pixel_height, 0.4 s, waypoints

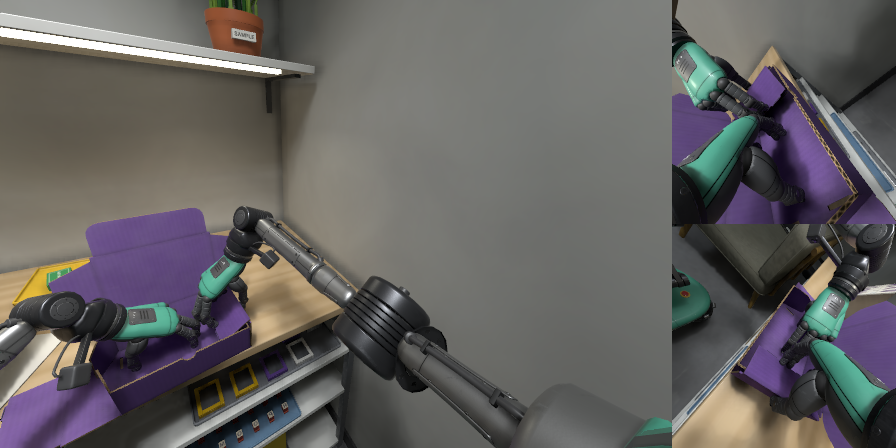R -214 428 433, 7 98 17, -77 16 -61, 50, tips 14 19 124, 24 83 125, 8 86 125, -10 43 56, -22 42 51. L -318 473 359, -12 98 18, -78 3 -63, 84, tips 14 3 124, 24 -95 125, 7 -96 125, -10 -40 66, -21 -39 60. Base. Head -26 17. Camera 490, 3 41 91, 100 -6 0

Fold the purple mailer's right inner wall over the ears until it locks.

R226312059502501498485t504528493i498485499m500487497r500500500l501499501 L166354007499500500498t503496501i500498500m500500500r500500500l500500500 B500500500
